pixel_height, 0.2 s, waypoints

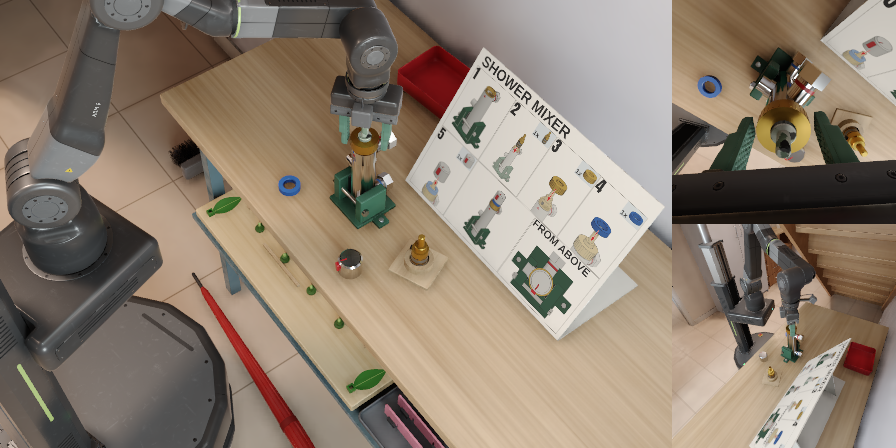R 47 1185 1030, 0 100 0, 97 0 -23, 58. Camera 1368, 0 81 58, 100 0 0

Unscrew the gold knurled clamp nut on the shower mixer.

R364138183500544500500
